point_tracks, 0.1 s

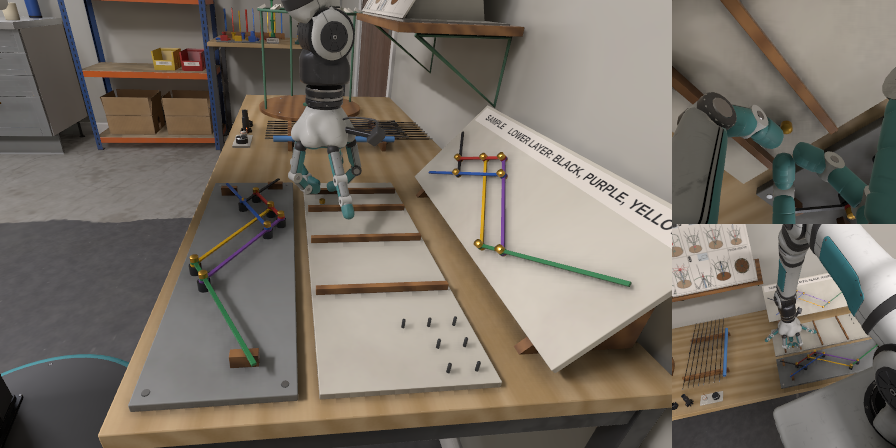R -24 -60 702, -3 87 49, -100 0 -7, 14, tips 0 -15 132, 113 -37 129, 9 12 133, -9 12 132, -112 -36 129. Camera 320, 4 -87 -49
0: (322.8, 122.4, 0.643)
1: (330.9, 189.3, 0.703)
2: (312.1, 189.1, 0.701)
3: (0.000, -0.015, 0.132)
4: (0.113, -0.037, 0.129)
5: (0.009, 0.012, 0.133)
6: (-0.009, 0.012, 0.132)
7: (-0.112, -0.036, 0.129)

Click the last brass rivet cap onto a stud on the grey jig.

0: (322.4, 131.2, 0.648)
1: (330.8, 196.9, 0.709)
2: (311.5, 196.7, 0.706)
4: (0.112, -0.037, 0.130)
5: (0.008, 0.012, 0.132)
6: (-0.009, 0.012, 0.133)
7: (-0.112, -0.036, 0.130)
